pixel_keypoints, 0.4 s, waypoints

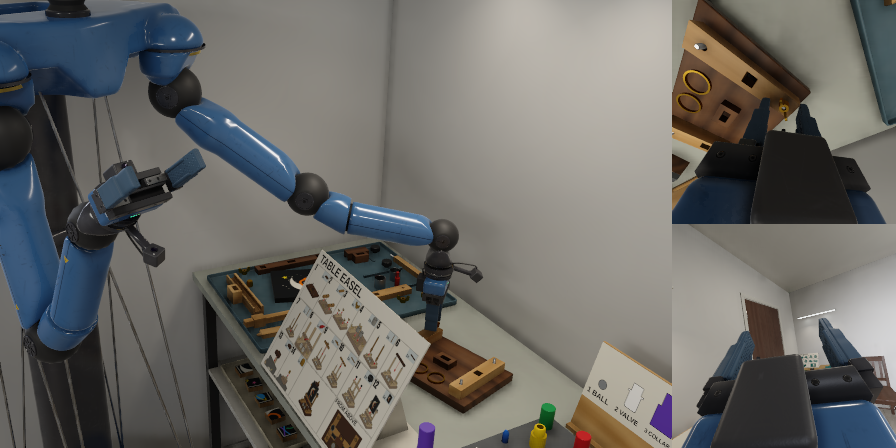R -222 -69 904, 64 -32 -70, -64 29 -72, 94. L 232 231 1682, -4 92 40, 31 -36 88, 40. Base. Camera 943, 3 -92 -40

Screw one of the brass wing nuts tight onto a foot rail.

R288466500 L600576500597639490595645510 B500500500
